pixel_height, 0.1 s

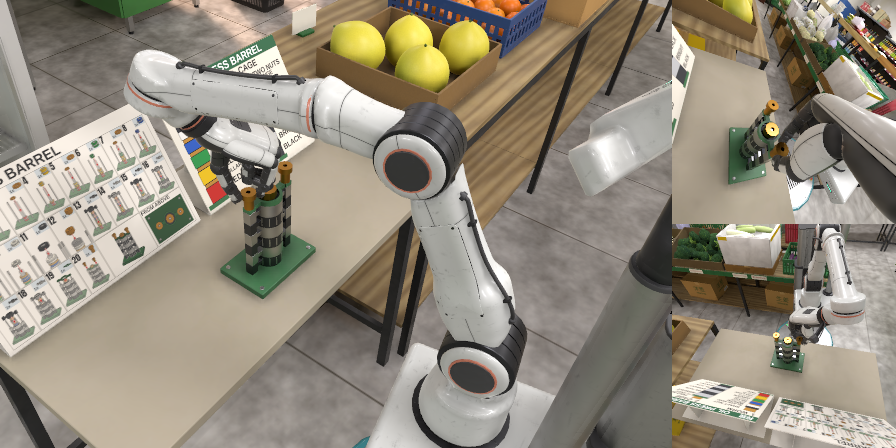R -121 726 882, 0 100 1, 94 0 35, 11, tips 20 43 176, 23 87 178, 9 64 89, -15 61 80, -31 59 72. Base. Camera 959, 4 67 74, 100 -6 0

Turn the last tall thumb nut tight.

R248190233498528500489t507526492i504473490m500499500r500500500l501499501 B500500500
